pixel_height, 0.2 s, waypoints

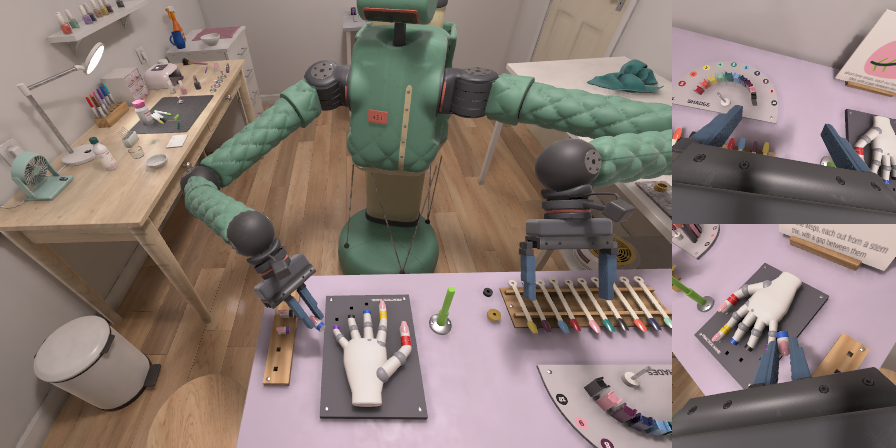R -87 585 323, 50 73 -46, -67 0 -74, 15. L 351 483 298, -3 72 -70, -100 -1 4, 110. Base. Camera 675, -5 71 71, 100 7 0

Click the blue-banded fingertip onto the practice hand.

R337297089500535500485 L566291192 B500500500
